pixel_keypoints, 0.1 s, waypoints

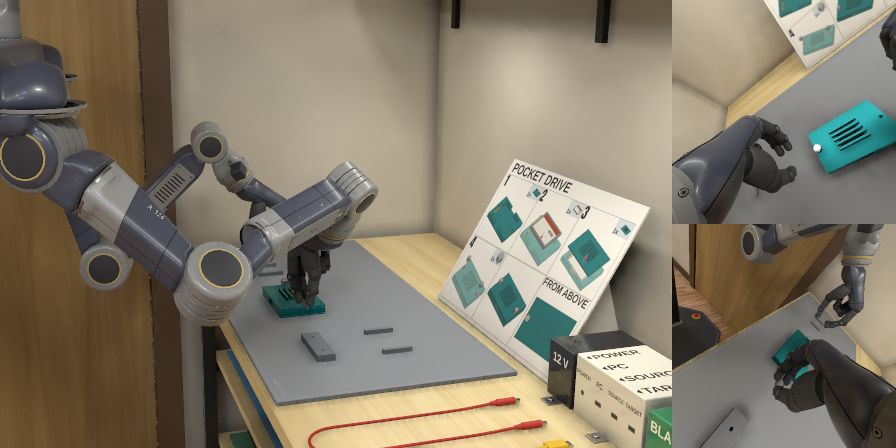R -51 124 1588, -1 97 24, -52 -21 83, 6, tips 15 35 124, 24 55 125, 6 56 125, -10 42 56, -22 42 51. L -124 43 1788, 0 97 24, -93 8 -35, 22, tips 15 -29 124, 24 -66 125, 6 -65 125, -10 -40 66, -22 -39 60. Base. Camera 575, 0 -97 -25

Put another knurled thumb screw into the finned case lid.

R466496525471596528462594520t501512496i499496498m500494497r501499501l501499501 L445457484435551483458546487t500500500i500500500m500500500r500500500l501500499 B500500500
